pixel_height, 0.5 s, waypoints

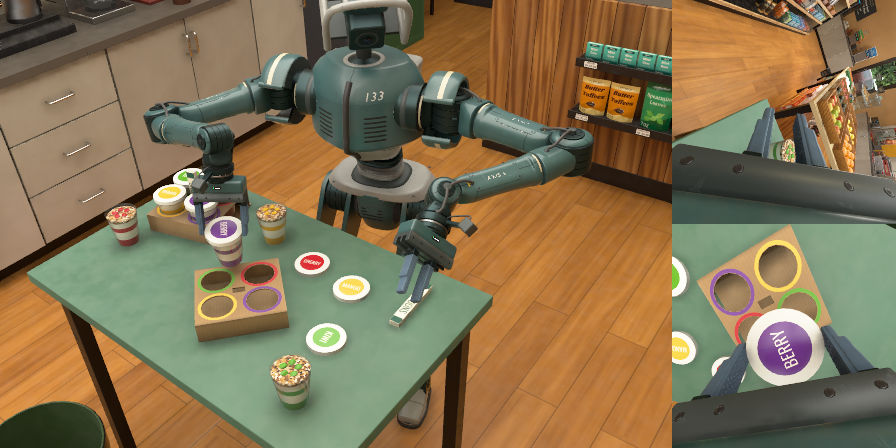R -304 865 1209, -4 98 -22, -100 -3 8, 86. L 84 809 910, -37 42 -83, -73 -69 -1, 24. Base. Camera 1048, -4 58 81, 100 6 0

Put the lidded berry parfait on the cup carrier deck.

R252238175504471498497 L409291238 B500500500
